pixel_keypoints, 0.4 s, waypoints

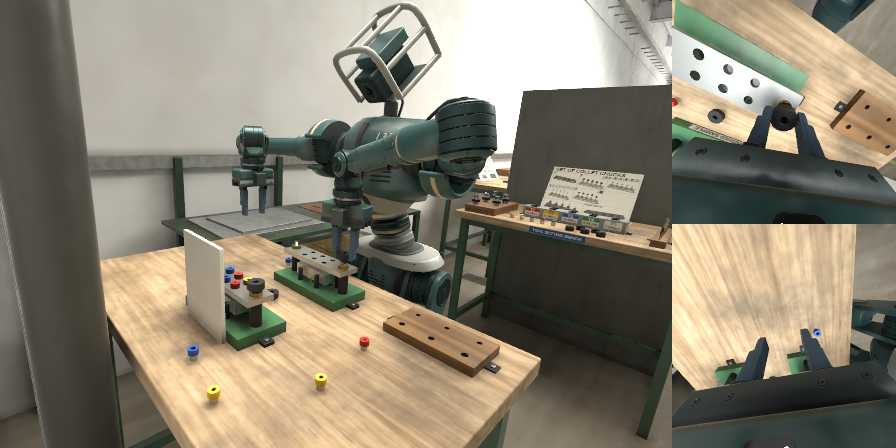R -242 -41 1065, -5 97 24, 72 -13 68, 46. L 20 69 856, -5 97 25, 85 17 -50, 32. Base. Camera 402, 5 -97 -25

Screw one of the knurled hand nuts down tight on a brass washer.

L510472502511548512504545493 B500500500
